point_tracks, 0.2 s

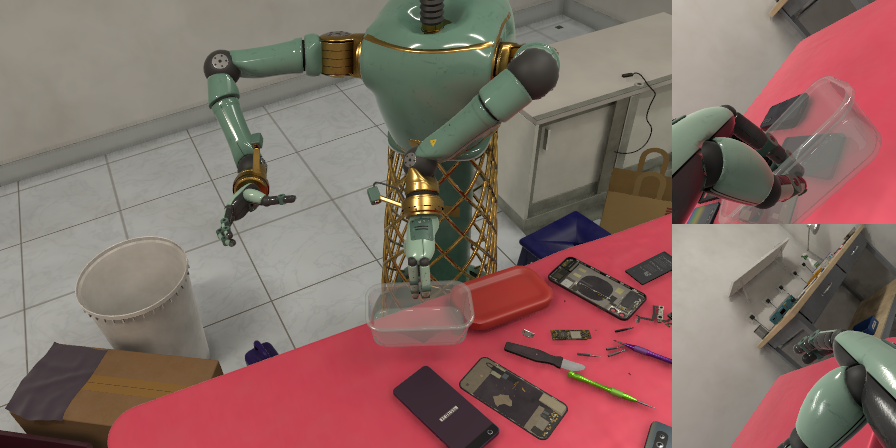R -118 -9 992, 65 33 -69, -73 50 -46, 81, tips 13 -24 96, 18 103 96, 3 103 97. L 129 104 966, 7 90 43, 5 -43 90, 0, tips 12 -34 104, 17 -44 106, 3 -46 104. Camera 1524, -10 -75 -65
0: (223.3, 195.8, 1.074)
1: (286.2, 202.6, 1.015)
2: (237.2, 233.6, 0.969)
3: (0.013, -0.024, 0.096)
4: (0.018, 0.103, 0.096)
5: (0.003, 0.103, 0.097)
10: (415.7, 220.2, 0.914)
11: (416.3, 285.5, 0.975)
12: (417.2, 292.2, 0.957)
13: (0.012, -0.034, 0.104)
14: (0.017, -0.044, 0.106)
15: (0.003, -0.046, 0.104)

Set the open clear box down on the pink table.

0: (212.2, 186.9, 1.077)
1: (273.2, 194.2, 1.016)
2: (222.8, 223.9, 0.971)
10: (403.3, 219.7, 0.923)
11: (407.4, 284.2, 0.983)
12: (409.9, 290.7, 0.965)
13: (0.014, -0.047, 0.099)
14: (0.017, -0.035, 0.103)
15: (0.003, -0.042, 0.102)
